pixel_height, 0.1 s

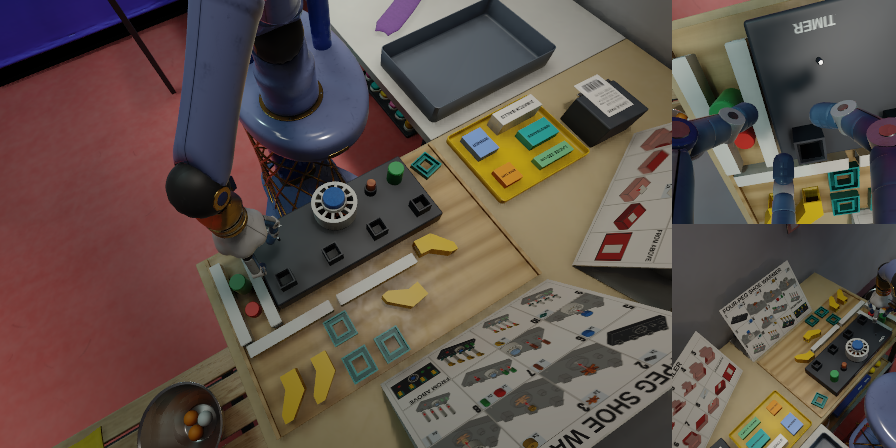R -189 598 205, 1 100 1, 97 -1 -22, 46, tips 0 -31 147, 27 15 146, -27 15 147. Base. Camera 726, -6 92 40, 100 6 0

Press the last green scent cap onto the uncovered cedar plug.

R238268105499505501499t500500500i500501501m500500500 B500500500
